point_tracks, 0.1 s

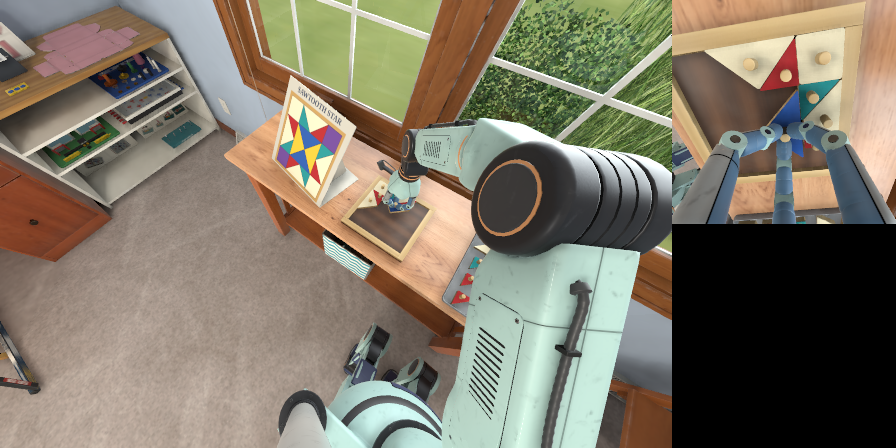R 197 -67 738, 0 45 89, 97 -23 11, 7, tips 0 -10 146, 11 6 146, -10 6 146. Base. Camera 689, 0 -44 -90
0: (404.8, 180.2, 0.631)
1: (390.9, 203.6, 0.736)
2: (398.6, 201.8, 0.739)
3: (0.000, -0.010, 0.146)
4: (0.011, 0.006, 0.146)
5: (-0.010, 0.006, 0.146)
base: (0.000, 0.000, 0.000)

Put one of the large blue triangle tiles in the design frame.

0: (404.9, 180.8, 0.633)
1: (392.1, 203.9, 0.739)
2: (397.7, 202.4, 0.742)
3: (0.000, -0.003, 0.142)
4: (0.003, 0.000, 0.142)
5: (-0.001, 0.000, 0.141)
